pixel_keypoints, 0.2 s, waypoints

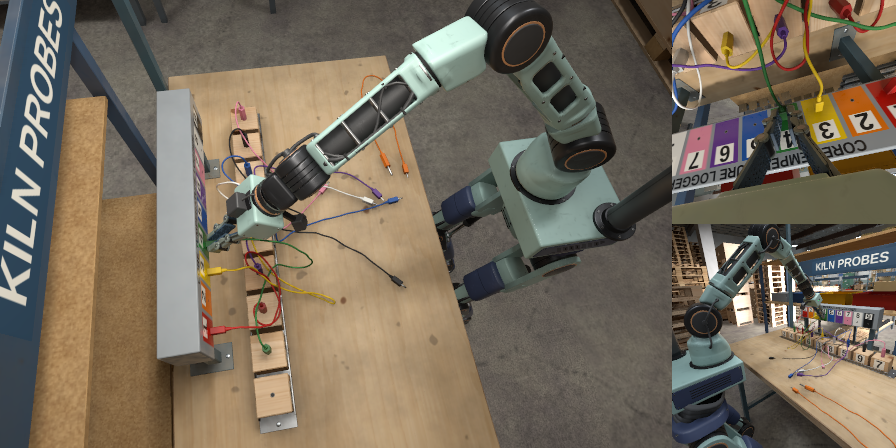R -236 33 847, -66 41 63, 17 90 -40, 12. Base. Camera 1008, 4 -41 -91

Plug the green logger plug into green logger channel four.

R415485498382516495383529501
